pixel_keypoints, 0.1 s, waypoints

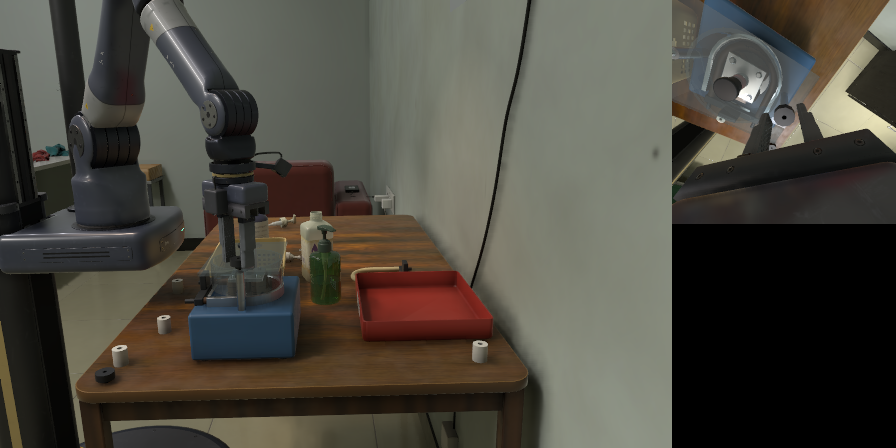R -156 52 845, 2 97 23, 73 14 -66, 38. Base. Camera 414, -2 -97 -23

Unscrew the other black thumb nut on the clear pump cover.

R397436500396540505409553494 B500500500
